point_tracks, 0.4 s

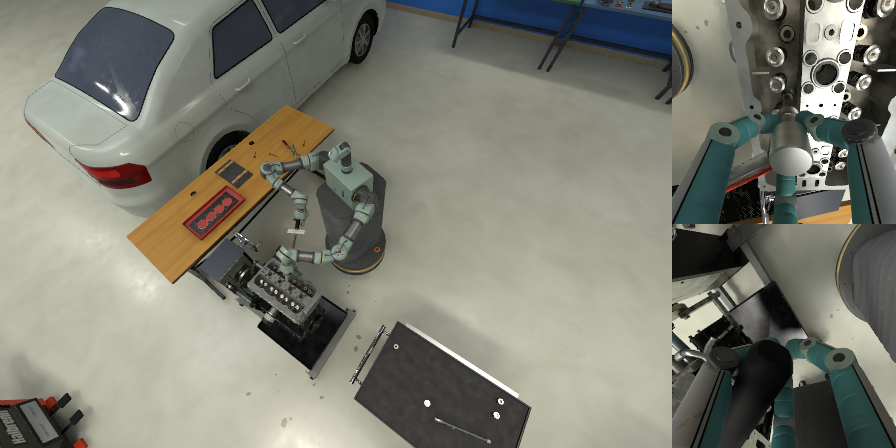R -236 -3 1910, -10 61 79, 99 16 0, 6, tips 0 -13 148, 9 5 146, -9 5 147. L -273 300 1649, -4 61 79, -11 79 -61, 15, tips 0 21 146, 11 -6 145, -13 -5 146. Base. Camera 2515, -9 -49 -87
0: (300.3, 211.2, 1.816)
1: (298.4, 222.2, 1.910)
2: (302.2, 222.8, 1.910)
3: (0.000, -0.013, 0.148)
4: (0.009, 0.005, 0.146)
5: (-0.009, 0.005, 0.147)
10: (286.6, 263.9, 1.554)
11: (288.0, 276.7, 1.639)
12: (289.2, 271.3, 1.660)
13: (0.000, 0.021, 0.146)
14: (0.011, -0.006, 0.145)
15: (-0.013, -0.005, 0.146)
base: (0.000, 0.000, 0.000)

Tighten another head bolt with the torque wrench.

0: (310.1, 212.6, 1.809)
1: (308.2, 223.2, 1.906)
2: (311.0, 223.9, 1.904)
3: (0.000, 0.005, 0.140)
5: (-0.008, 0.005, 0.147)
10: (286.9, 263.9, 1.553)
11: (287.4, 277.4, 1.634)
12: (290.1, 270.5, 1.662)
13: (0.001, -0.013, 0.123)
14: (-0.017, 0.021, 0.115)
15: (0.015, 0.016, 0.120)
